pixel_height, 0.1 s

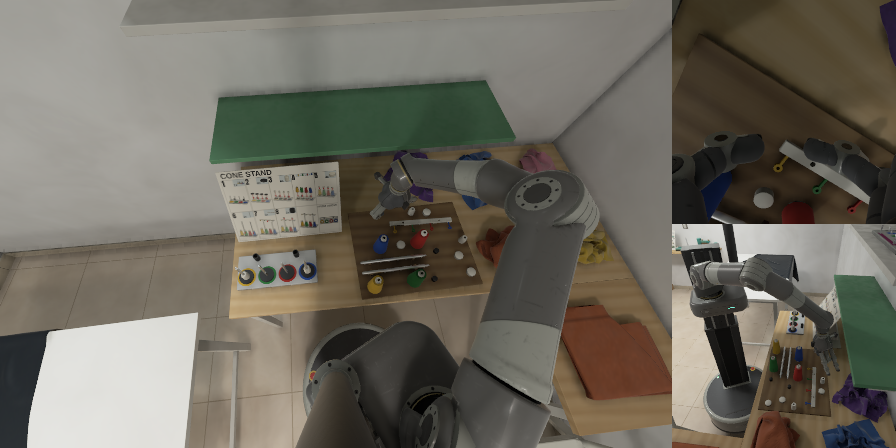R 200 898 498, -4 100 8, 81 -2 59, 36, tips 0 -30 158, 30 120 161, 0 29 160, -30 122 160. Base. Head 59 64. Camera 978, 0 90 44, 100 0 0

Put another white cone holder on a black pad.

R401206071498506499499t500500500i500503497m500500500r500505496 B500500500 E499500
